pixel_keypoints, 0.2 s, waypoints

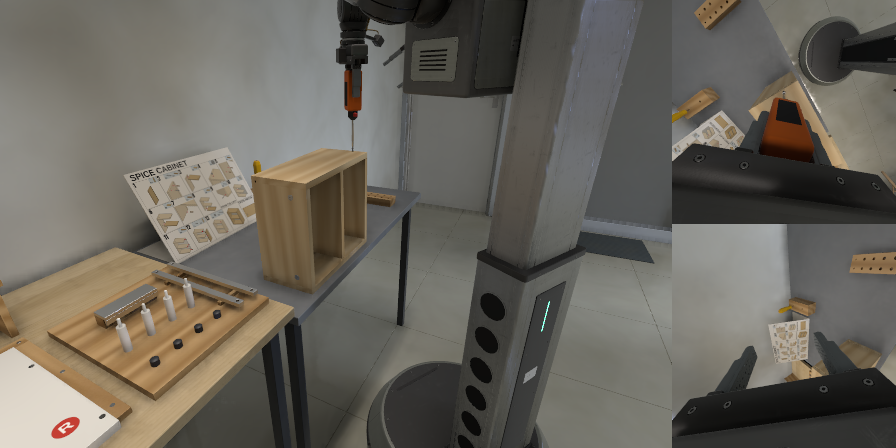R 203 -529 1262, -78 46 43, 58 80 19, 80. L 48 -376 1020, 2 91 41, 29 39 -88, 42. Base. Camera 1279, -3 -91 -40

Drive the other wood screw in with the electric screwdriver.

R585242502547258502563294502 L515242507518312511512309502 B500500500
